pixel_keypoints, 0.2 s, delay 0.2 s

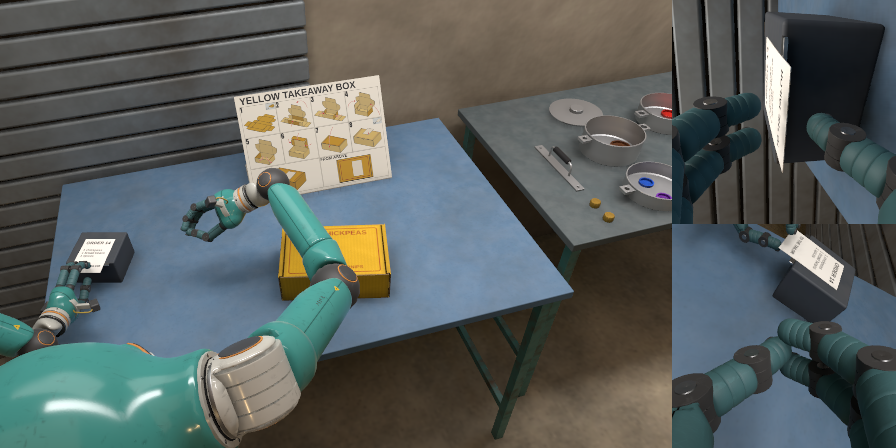R -335 12 1269, -85 42 32, -34 -90 26, 0, tips 0 -4 145, 12 5 146, -12 4 146. L -595 121 1298, 0 -53 85, 3 85 53, 27, tips 0 23 146, 12 -22 147, -12 -21 147. Base. Camera 1029, -3 -73 -68

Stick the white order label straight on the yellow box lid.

R396473500t500502499i500499500m500499500 L229622504253585505247558502t500501500i500500500m500500500 B500500500
